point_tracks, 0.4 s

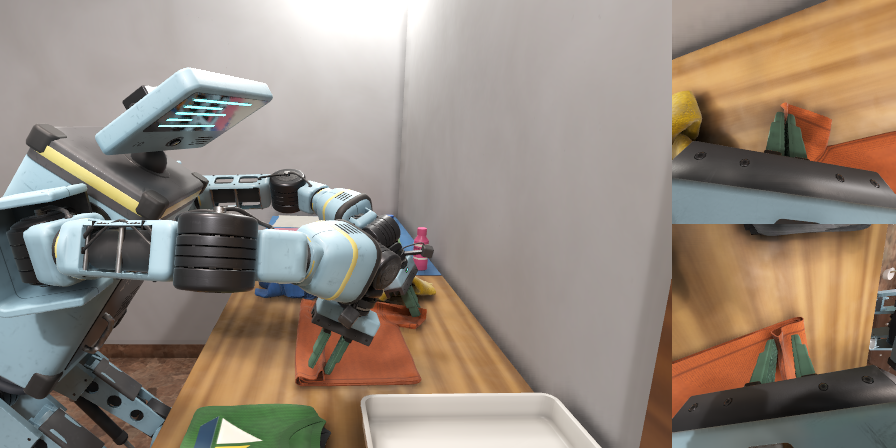R -26 250 810, -44 88 18, -90 -41 -16, 22. L 190 206 1075, 43 88 22, -42 40 -81, 2. Base. Camera 455, 2 -98 -22
0: (350.3, 305.6, 0.788)
1: (331.1, 366.1, 0.814)
2: (310.2, 357.7, 0.807)
10: (394.5, 266.1, 1.049)
11: (413.1, 311.8, 1.066)
12: (415.7, 306.5, 1.084)
base: (0.000, 0.000, 0.000)

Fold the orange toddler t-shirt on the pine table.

0: (354.5, 300.6, 0.786)
1: (335.1, 361.4, 0.812)
2: (314.2, 352.9, 0.805)
10: (394.5, 266.1, 1.049)
11: (413.3, 311.5, 1.067)
12: (415.6, 306.8, 1.083)
